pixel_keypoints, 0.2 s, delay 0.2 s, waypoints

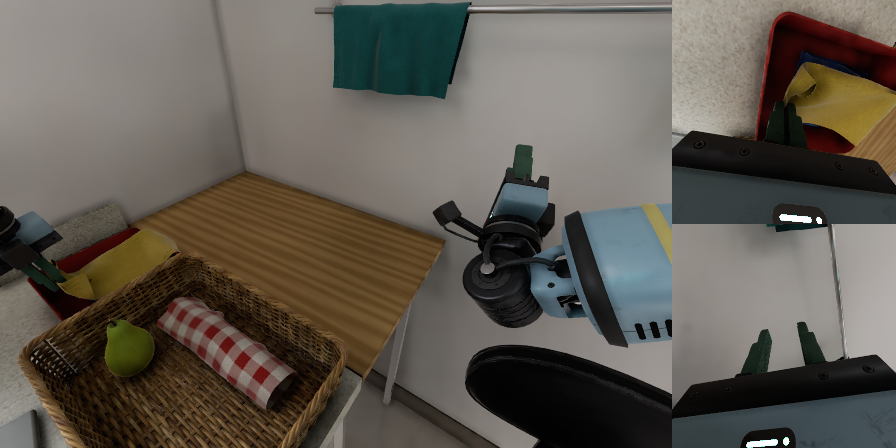R 274 -89 449, 38 -79 48, -16 -57 -81, 36. L -509 104 542, 10 72 69, 55 -61 56, 3. Base. Head 10 35. Camera 1392, 0 -82 -57

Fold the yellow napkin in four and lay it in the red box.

R672504500 L159516494223579492213589498 B500500500 E500499
